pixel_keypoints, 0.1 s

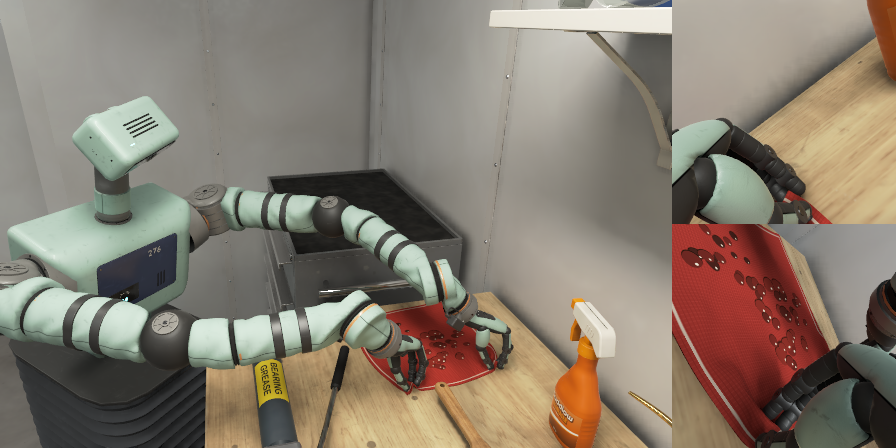R 135 284 890, 20 94 28, 76 -32 56, 9, tips 10 26 105, 18 47 106, 4 47 105. L 304 265 934, 13 98 18, -98 16 -14, 6, tips 13 -30 104, 18 -47 106, 4 -49 105. Camera 623, 0 -92 -39

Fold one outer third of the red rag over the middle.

R563646504570737507578729501t503508500i500494500m500495500 L651619500651709501661706500t500498500i500506499m500504500
